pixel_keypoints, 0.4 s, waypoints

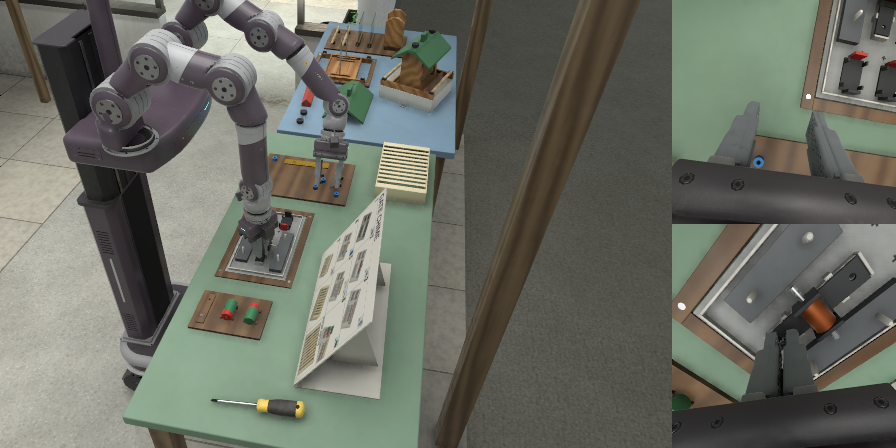R -204 72 1456, -5 74 67, 68 -46 56, 8. L -25 -122 1584, -11 95 29, -99 -14 9, 48. Base. Camera 1074, 5 -75 -66

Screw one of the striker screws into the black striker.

R422489499421541501427536498 L495376500 B500499500
